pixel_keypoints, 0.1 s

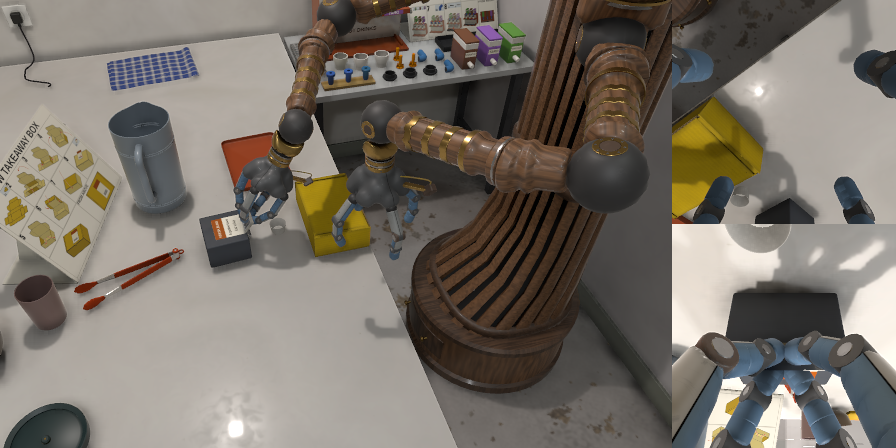R -228 -22 1448, -47 74 48, -34 35 -87, 5, tips 0 -12 178, 13 1 178, -1 12 178, -13 0 177. L 89 9 1256, 1 72 69, 42 63 -65, 150, tips 0 85 179, 85 0 178, 0 -85 179, -85 0 179. Base. Camera 1836, 0 -72 -69

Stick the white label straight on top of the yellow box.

R429430495412482494410485499t500505498i493499496m501492496r506500497 L541444500558542498520469502t500500500i500500500m500500500r500500500 B500500500
